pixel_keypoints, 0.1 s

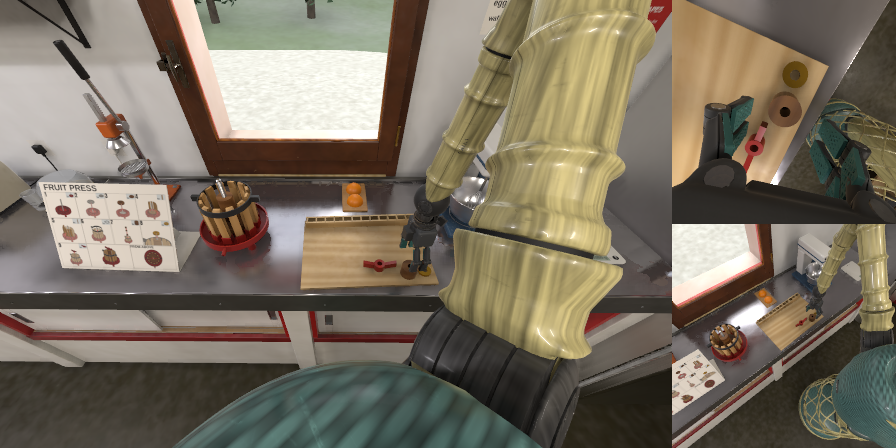R 243 101 814, 0 71 71, 13 70 -70, 84. Base. Head -40 45. Camera 753, 0 -71 -71

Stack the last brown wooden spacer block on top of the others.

R584513513571532511582571512 B500500500 E500500
